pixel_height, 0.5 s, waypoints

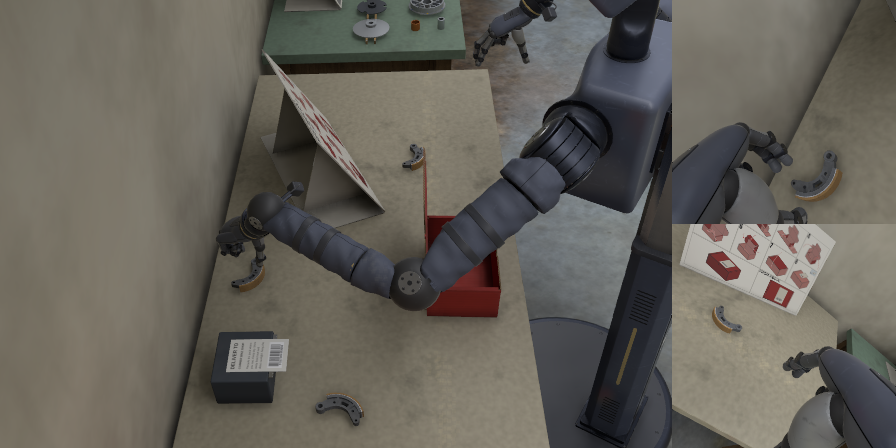R 349 1048 1669, 0 100 0, -100 0 7, 96, tips 15 -12 123, 24 106 124, 6 106 125, -10 40 67, -21 39 59. L -264 1151 1124, 1 100 0, 78 -1 -63, 46, tips 15 -16 124, 24 -76 125, 6 -77 125, -10 -40 66, -21 -39 59. Base. Camera 1251, -5 69 72, 100 7 0

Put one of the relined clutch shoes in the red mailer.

R501059203t500500500i500500500m500499500r500499501l500500500 L245256096500500500499t500499500i500499500m500499500r500500500l501500500 B500500500
